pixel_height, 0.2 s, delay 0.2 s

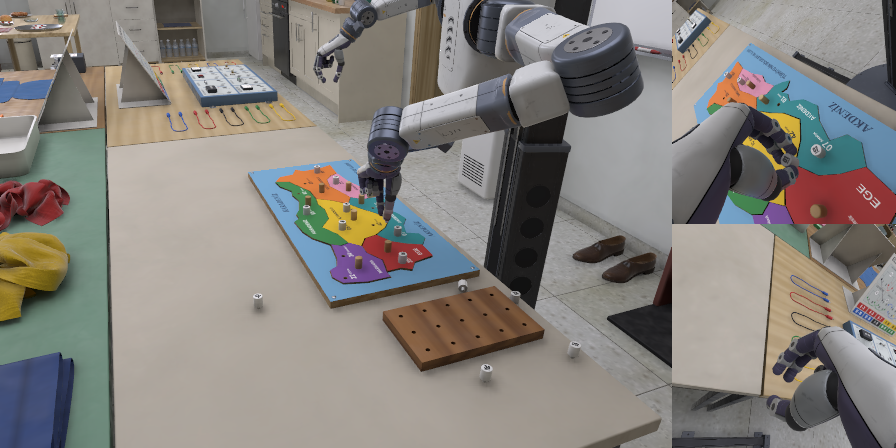R -16 380 1774, 0 100 0, -100 0 -2, 23, tips 15 28 124, 24 66 125, 6 66 125, -10 40 66, -21 40 59. L 107 473 980, 4 100 0, 9 0 -100, 8, tips 14 -36 124, 24 -59 125, 6 -58 124, -10 -43 56, -22 -42 51. Base. Camera 549, 1 46 89, 100 -1 0

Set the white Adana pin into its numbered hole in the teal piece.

R329077169500500500501t500500500i500500500m500501500r500500500l500500500 L375189075501540499492t501490497i499506498m500504498r500501500l500500500 B500500500
